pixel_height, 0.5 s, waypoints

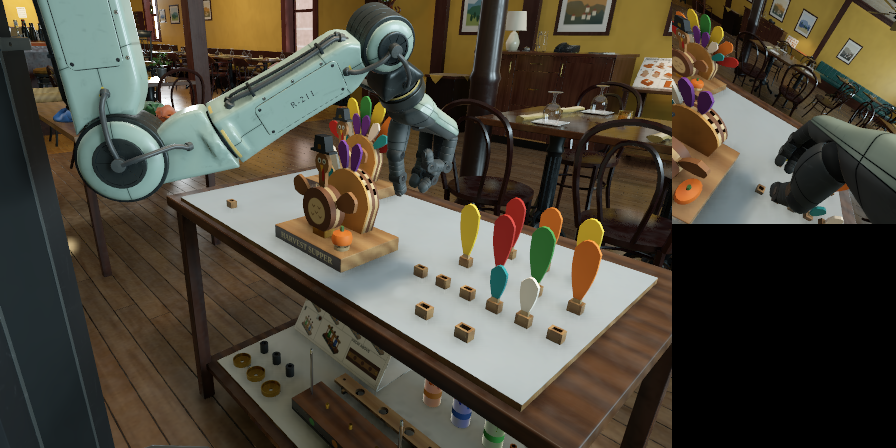R 128 222 733, -5 99 11, 79 -3 62, 24, tips 19 35 149, 30 78 150, 8 77 150, -13 48 80. Base. Camera 420, 0 38 93, 100 -1 0

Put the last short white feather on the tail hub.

R498240144491496496501t500499500i500500500m500500500r500500500 B500500500
